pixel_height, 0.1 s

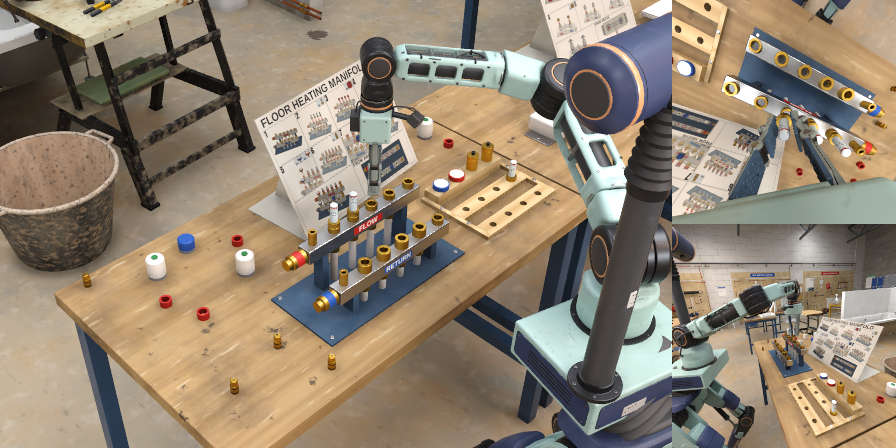R 80 1049 1469, 0 100 0, -8 0 -100, 24. Base. Camera 1253, 0 62 78, 100 0 0

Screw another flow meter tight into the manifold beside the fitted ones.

R371185195500498500476
